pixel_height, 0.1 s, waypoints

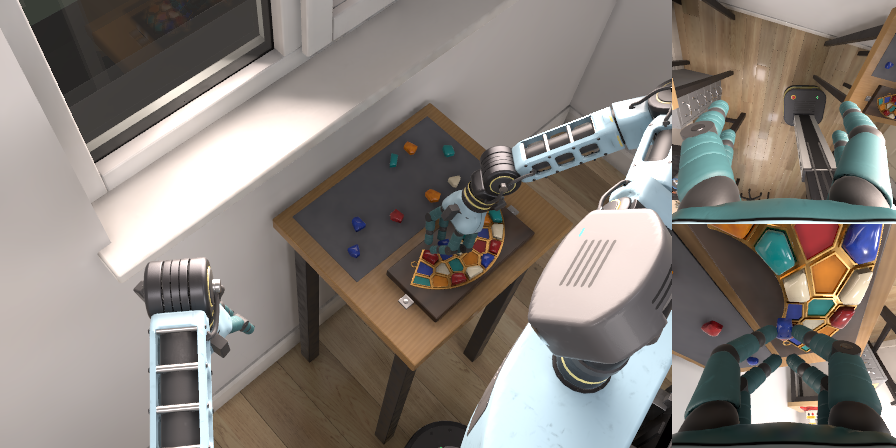R 226 1302 691, -37 91 -16, 42 1 -91, 13, tips 18 -14 131, 19 15 131, -19 10 130, -19 -10 130. L -157 977 341, 0 100 0, 58 0 81, 112, tips 19 66 131, 19 -66 131, -19 -66 131, -19 66 131. Base. Camera 1366, 2 87 49, 100 -2 0

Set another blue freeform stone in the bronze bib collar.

R441248056499502500487t500503499i500495498m500501500r500499500 L206356390500500500500 B500500501
